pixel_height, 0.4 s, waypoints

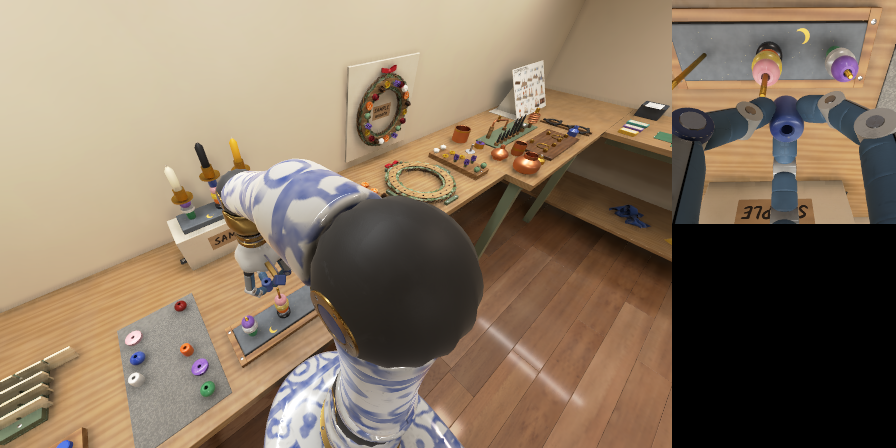R -154 500 333, -2 100 0, -99 -2 -12, 16, tips 0 -15 146, 15 9 146, -14 8 145. Base. Camera 683, 0 69 72, 100 0 0

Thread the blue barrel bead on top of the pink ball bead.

R272275189501500499506t500527482i466477469m533481472 B500500500
